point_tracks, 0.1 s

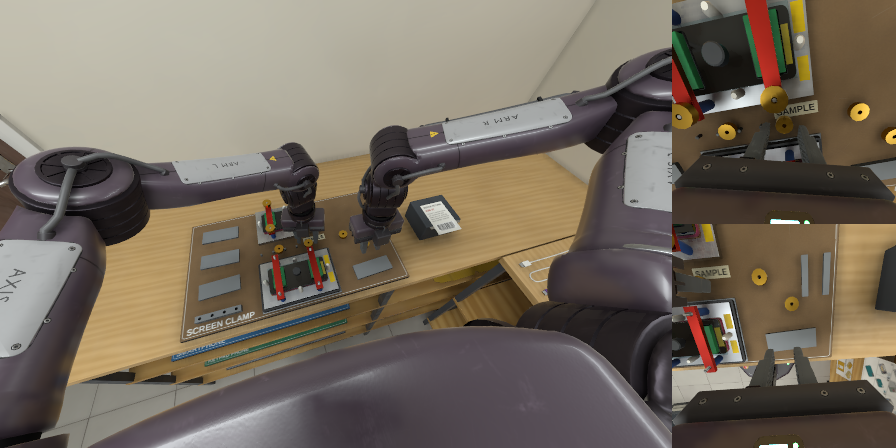R 89 58 581, 0 59 81, 96 -23 17, 27. L -87 45 678, 0 59 81, 100 -1 1, 39. Base. Camera 623, 0 -59 -81
0: (376.1, 217.4, 0.484)
1: (360.6, 247.7, 0.577)
2: (377.5, 243.3, 0.585)
10: (301.6, 213.0, 0.581)
11: (316.2, 237.7, 0.678)
12: (296.5, 237.9, 0.678)
base: (0.000, 0.000, 0.000)

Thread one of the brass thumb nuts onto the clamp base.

10: (301.7, 213.5, 0.584)
11: (316.1, 238.0, 0.681)
12: (296.6, 238.3, 0.680)
